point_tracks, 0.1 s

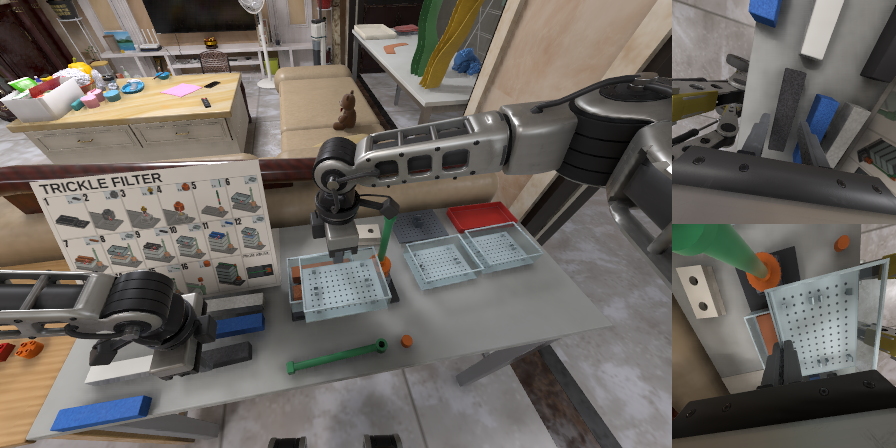R 3 62 495, 0 68 73, 18 72 -67, 3. L -238 236 458, 0 67 74, -22 -72 66, 39. Base. Camera 1317, 0 -68 -74
0: (336.5, 211.1, 0.407)
1: (335.4, 249.8, 0.502)
2: (337.4, 258.9, 0.487)
10: (174.2, 327.2, 0.369)
11: (207.2, 334.9, 0.477)
12: (203.3, 368.7, 0.438)
base: (0.000, 0.000, 0.000)

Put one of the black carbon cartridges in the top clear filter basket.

0: (319.7, 195.2, 0.432)
1: (321.7, 235.4, 0.526)
2: (323.2, 242.7, 0.513)
10: (174.1, 327.1, 0.369)
11: (207.2, 334.8, 0.477)
12: (203.2, 368.6, 0.438)
